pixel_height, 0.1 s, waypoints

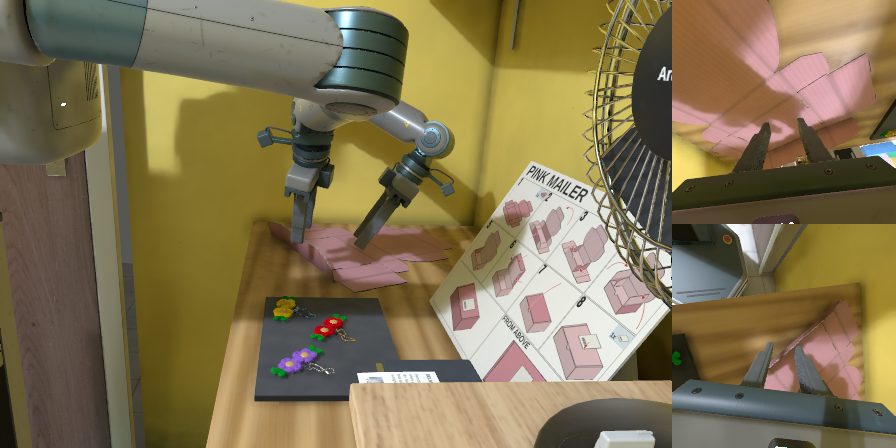R -53 332 1026, -8 92 37, 25 -34 91, 40. L 72 372 1105, -53 84 1, -1 0 -100, 50. Base. Camera 416, 1 30 96, 100 -5 0

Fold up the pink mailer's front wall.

R307230081509563527500 L363238039499500499500 B500500500
